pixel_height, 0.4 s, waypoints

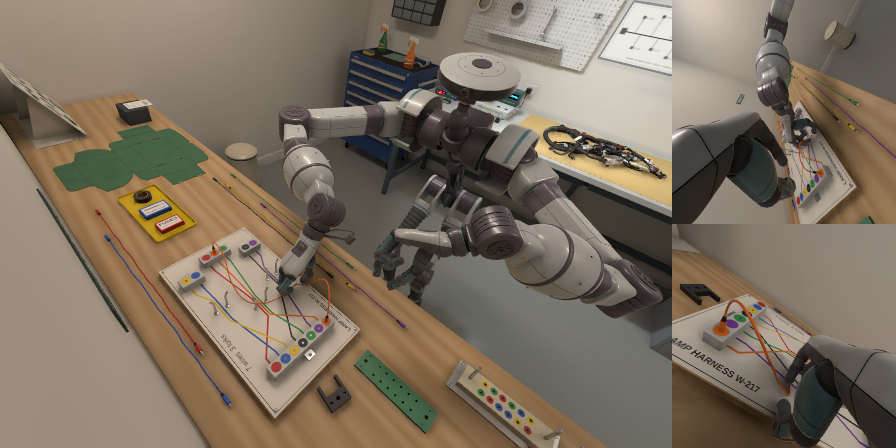R -37 752 539, -3 100 -2, -68 -4 -73, 16, tips 24 32 133, 26 84 135, 9 54 93. L 179 552 440, -48 79 -37, 73 13 -68, 10, tips 22 -36 153, 23 -80 155, 9 -54 93. Base. Camera 777, 7 67 74, 99 -11 0

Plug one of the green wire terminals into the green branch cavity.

R294271093500500500499t500500500i500499500m500500500 L385275225t499500500i500500500m500500500 B500500500
